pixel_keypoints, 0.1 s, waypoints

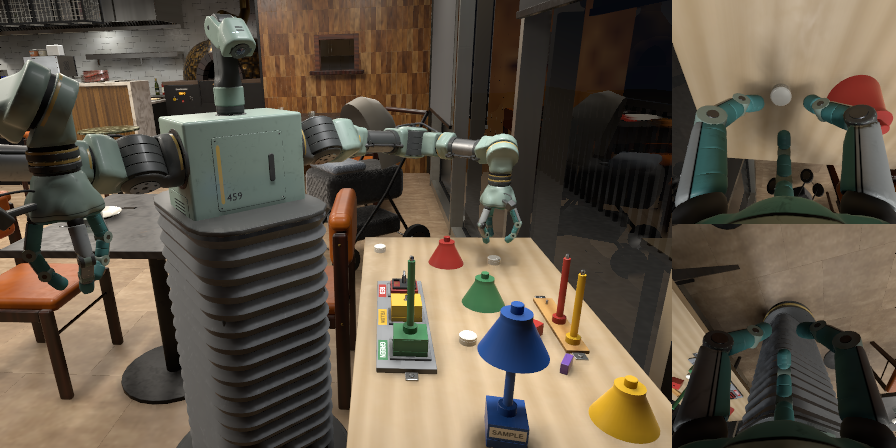R -352 74 657, 3 95 32, -67 -22 71, 33, tips 0 -25 147, 21 13 147, -21 12 147. L 446 34 1336, 3 95 32, -85 19 -49, 51, tips 0 34 146, 29 -17 147, -29 -17 147. Base. Camera 559, -3 -95 -32

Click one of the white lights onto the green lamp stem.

R227453500251588497240569502t500499500i500500500m500500500 L660466512650530513664523510t500500500i500500499m500500500 B499500500
